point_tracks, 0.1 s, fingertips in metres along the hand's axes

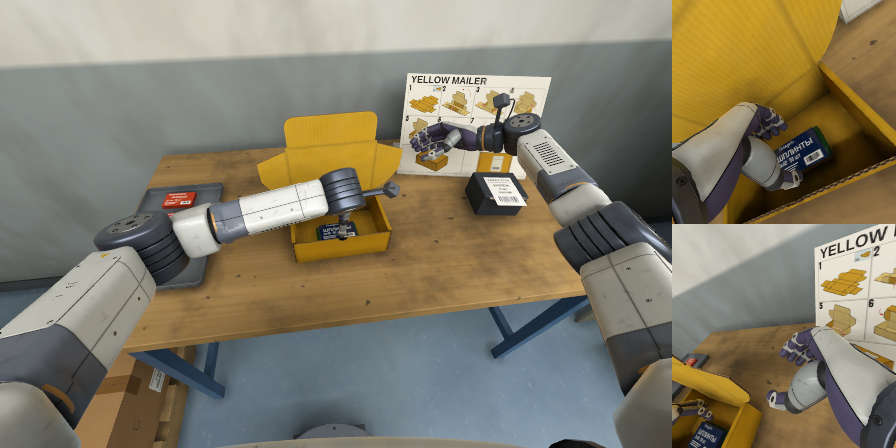R 224 -199 719, -85 44 28, -17 -74 65, 54, tips 15 12 124, 21 81 126, 4 82 125, -12 82 122, -27 84 109. L 7 -6 692, 0 66 75, 18 74 -65, 64, tips 15 -8 124, 21 -86 126, 4 -86 125, -13 -86 122, -28 -88 109. Base. Head -2 49. Camera 580, 0 -66 -75
0: (464.1, 123.5, 0.685)
1: (424.9, 156.3, 0.695)
2: (414.5, 140.6, 0.743)
3 thumb: (0.015, 0.012, 0.124)
4 index: (0.021, 0.081, 0.126)
5 middle: (0.004, 0.082, 0.125)
6 ring: (-0.012, 0.082, 0.122)
7 little: (-0.027, 0.084, 0.109)
10: (338.3, 184.5, 0.602)
11: (341.0, 233.0, 0.665)
12: (335.0, 208.9, 0.719)
13 thumb: (0.015, -0.008, 0.124)
14 index: (0.021, -0.086, 0.126)
15 middle: (0.004, -0.086, 0.125)
16 ring: (-0.013, -0.086, 0.122)
17 little: (-0.028, -0.088, 0.109)
base: (0.000, 0.000, 0.000)
head: (-0.033, 0.850)

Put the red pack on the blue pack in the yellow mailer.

0: (464.3, 123.4, 0.684)
1: (425.1, 156.3, 0.694)
2: (414.6, 140.5, 0.742)
4 index: (0.021, 0.082, 0.125)
10: (326.5, 171.5, 0.571)
11: (330.5, 223.6, 0.634)
12: (325.1, 199.4, 0.688)
13 thumb: (0.015, -0.009, 0.124)
14 index: (0.021, -0.087, 0.126)
16 ring: (-0.013, -0.085, 0.122)
